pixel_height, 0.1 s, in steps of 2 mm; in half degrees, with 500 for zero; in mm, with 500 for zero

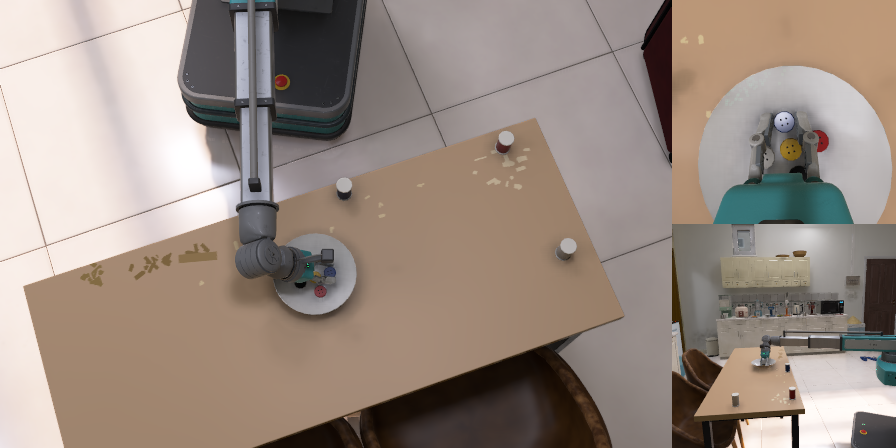R -25 1887 511, 67 74 7, 10 1 -99, 24. Camera 2656, 0 95 31, 100 1 0

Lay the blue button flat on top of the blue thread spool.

R328268396500500500495
